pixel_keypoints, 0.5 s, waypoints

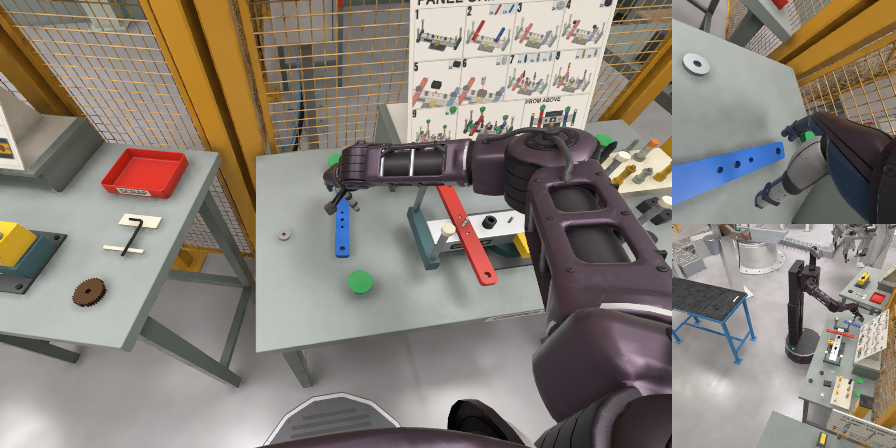R 17 -64 719, 26 46 85, -62 -60 51, 76, tips 13 -6 104, 20 83 106, 5 83 105, -9 34 56, -18 33 50. Base. Head -8 55. Camera 604, 0 -57 -82

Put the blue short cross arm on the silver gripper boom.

R500408486520470503494456468t500516500i500489499m500487501r500500499l499500499 B500500500 E501500
